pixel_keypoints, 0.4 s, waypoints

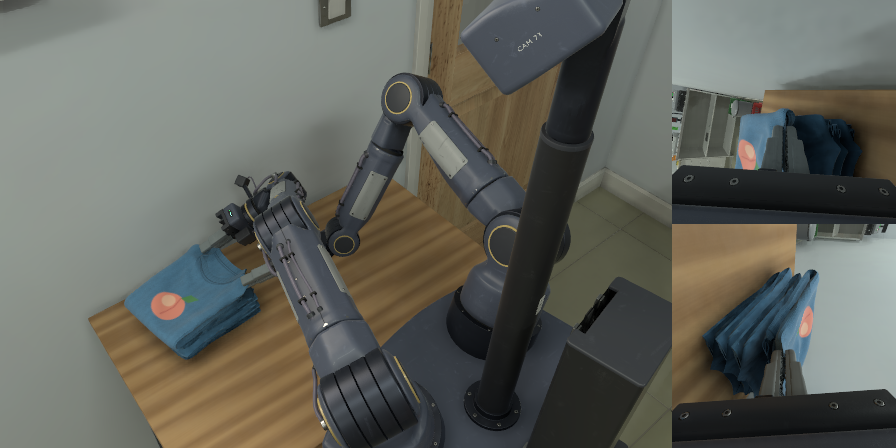R -186 120 1328, -89 43 14, -33 -41 -85, 3. L -287 53 1396, -81 55 19, 41 30 86, 3. Base. Camera 1105, -2 -72 -69

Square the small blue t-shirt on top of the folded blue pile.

R464550507417588509412582505 L415494508378540510370535506 B500500500
